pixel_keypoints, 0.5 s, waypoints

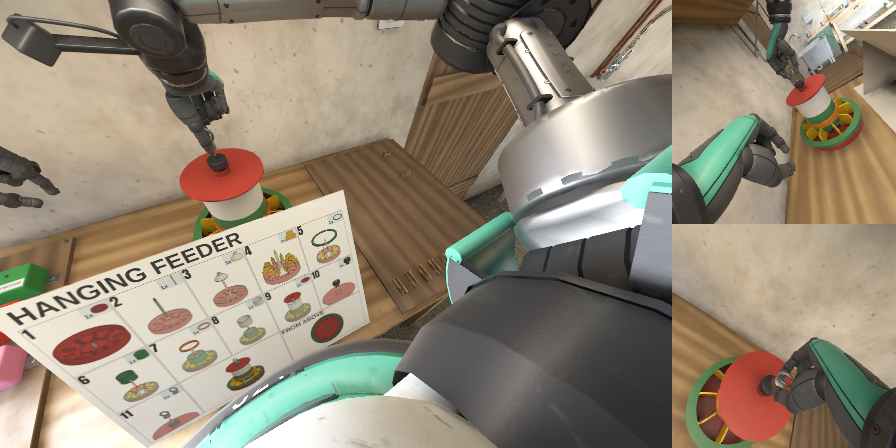R -228 -148 401, -4 60 80, -42 -73 54, 7, tips 16 30 124, 16 61 125, 7 44 65, -10 42 58, -21 41 52. L -482 -48 366, 22 39 89, -71 69 -13, 6, tips 15 -32 125, 16 -62 126, 6 -44 74, -10 -40 66, -21 -39 60. Base. Head -31 50. Camera 516, 3 -60 -80

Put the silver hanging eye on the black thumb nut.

R343280548377392545376383534t501506499i501493498m500500500r500500500l500500500 L101376500196465499212446501t500500500i500500500m500500501r500500500l500500500 B500500500
